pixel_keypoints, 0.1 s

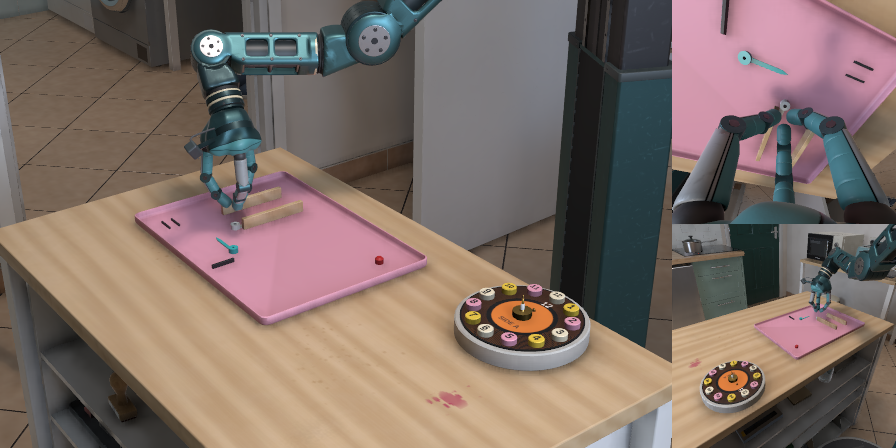R -170 -42 1874, 2 90 44, -42 -40 81, 9, tips 0 -13 153, 11 6 153, -11 7 153. Base. Camera 860, -2 -89 -45

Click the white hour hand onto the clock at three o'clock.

R394370503400473504395465501t500500500i500500500m500500500 B500500500
